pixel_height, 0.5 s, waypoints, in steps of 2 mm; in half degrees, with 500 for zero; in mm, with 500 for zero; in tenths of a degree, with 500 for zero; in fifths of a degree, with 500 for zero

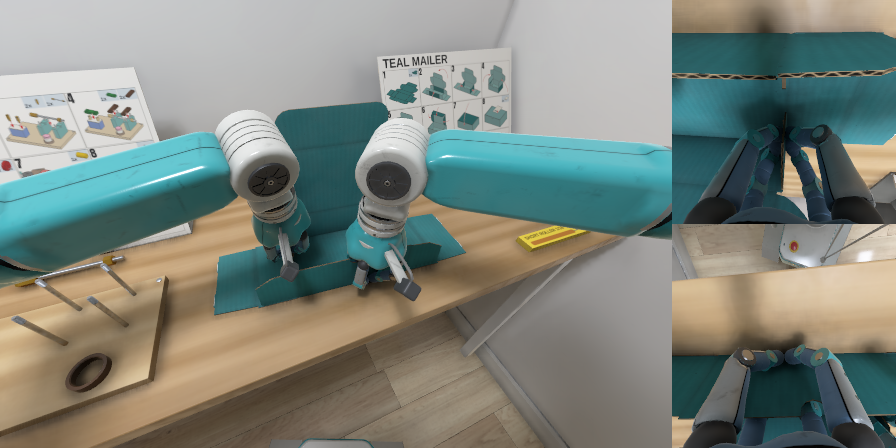R 52 334 235, -4 100 6, -87 -6 49, 2, tips 0 -10 120, 11 0 121, 0 5 125, -5 0 125. L -82 322 287, -1 96 29, -48 25 -84, 2, tips 0 9 121, 6 0 123, 0 -6 122, -8 0 122. Base. Head 1 43. Camera 1170, 0 68 73, 100 0 0

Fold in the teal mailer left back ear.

R366280409498500500498t500505497i489500494m500479487r521500487 L290249417499500500498t500494496i484500490m500515491r515500492 B500500500 E500500
